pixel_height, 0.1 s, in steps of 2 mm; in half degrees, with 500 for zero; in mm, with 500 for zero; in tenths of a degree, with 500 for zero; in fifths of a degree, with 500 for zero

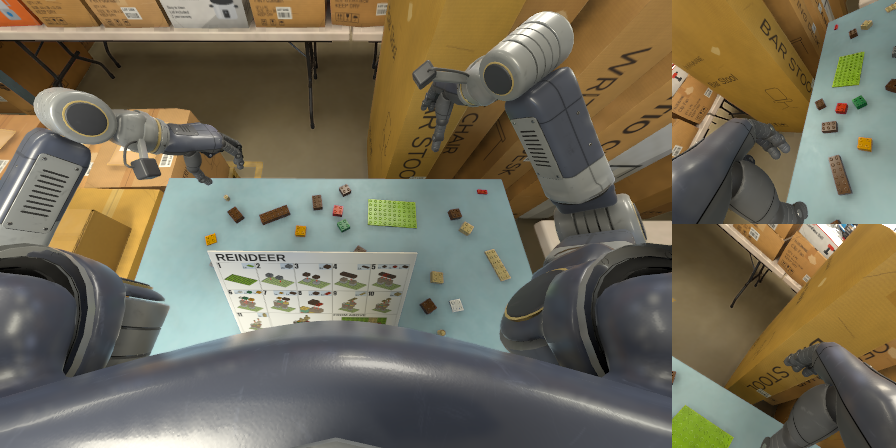R 207 391 409, 0 100 0, 0 0 100, 96, tips 15 -12 123, 21 106 124, 4 106 125, -13 107 122, -28 104 102. L -254 447 328, 0 100 0, -77 0 -64, 60, tips 15 -9 124, 24 -84 125, 6 -85 125, -10 -40 66, -21 -39 60. Base. Head 0 66. Camera 1509, 0 91 41, 100 0 0

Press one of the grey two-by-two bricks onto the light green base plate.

R431124559500500500500 L218177526500519500501t500500500i500500500m500500500r500500500l500500499 B500500500
